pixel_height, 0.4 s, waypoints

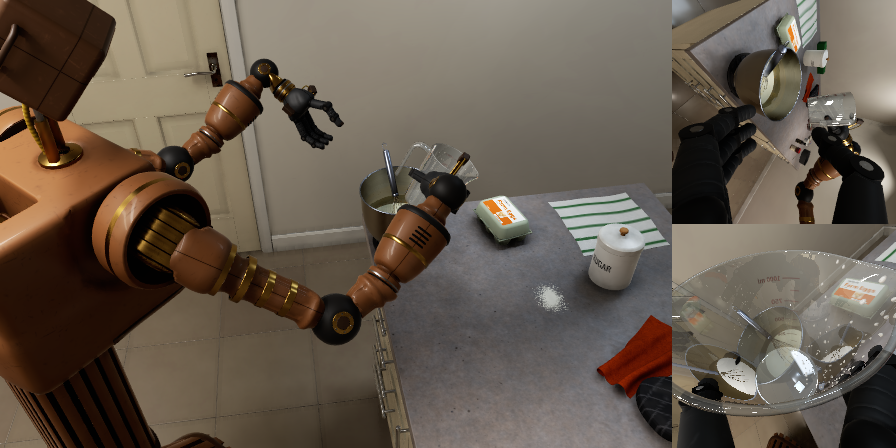R 196 894 1202, 2 55 83, 83 45 -32, 106, tips 0 -62 146, 23 69 147, 0 63 147, -23 59 147. L -58 865 1431, 73 56 -40, 49 -83 -27, 64, tips 0 42 145, 23 -40 146, 0 -40 146, -23 -40 147. Camera 1193, -3 64 77, 100 5 0

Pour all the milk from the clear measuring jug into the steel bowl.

R463210241494523477486t500531500i500495502m500482502r500478501 L328128334500501500501t500500500i500500500m500500500r500500500
